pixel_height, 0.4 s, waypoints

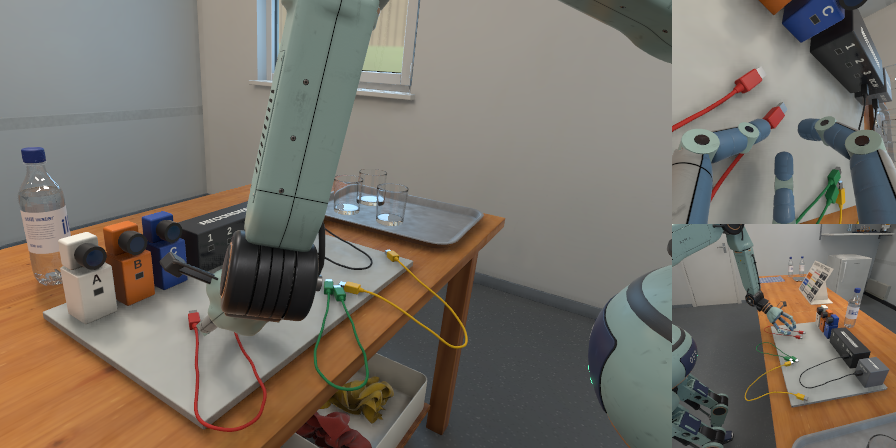R -124 325 544, -29 57 77, 70 -42 58, 29, tips 0 -23 146, 20 11 147, -20 11 147. Base. Camera 389, 2 34 94, 100 -5 0

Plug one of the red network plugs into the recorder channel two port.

R230302050500500500499i500500500m501500499
